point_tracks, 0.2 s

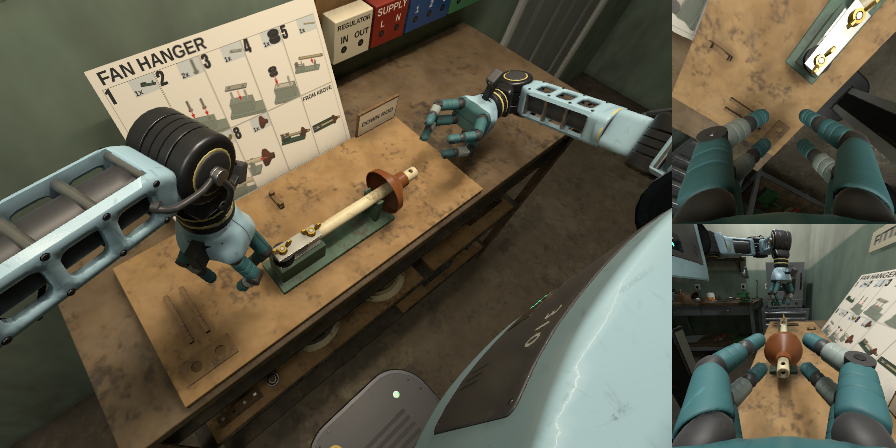R 190 -160 683, -78 50 -37, -62 -68 40, 38, tips 18 -27 131, 19 27 131, -19 27 131, -19 -27 131. L -144 60 509, -5 54 84, 97 23 -9, 30, tips 19 23 131, 19 -23 131, -19 -23 131, -19 23 131. Base. Camera 625, 5 -54 -84
0: (480.2, 110.2, 0.727)
1: (450.1, 145.1, 0.672)
2: (427.2, 126.8, 0.695)
3: (0.018, -0.027, 0.131)
4: (0.019, 0.027, 0.131)
5: (-0.019, 0.027, 0.131)
6: (-0.019, -0.027, 0.131)
10: (209.4, 218.6, 0.408)
11: (247.5, 271.1, 0.507)
12: (212.8, 262.4, 0.511)
13: (0.019, 0.023, 0.131)
14: (0.019, -0.023, 0.131)
15: (-0.019, -0.023, 0.131)
16: (-0.019, 0.023, 0.131)
base: (0.000, 0.000, 0.000)

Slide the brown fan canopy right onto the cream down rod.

0: (463.2, 128.0, 0.737)
1: (432.3, 163.8, 0.681)
2: (410.0, 145.1, 0.704)
6: (-0.019, -0.028, 0.131)
10: (209.2, 218.7, 0.408)
11: (247.4, 271.1, 0.507)
12: (212.8, 262.5, 0.511)
14: (0.019, -0.024, 0.131)
15: (-0.019, -0.023, 0.130)
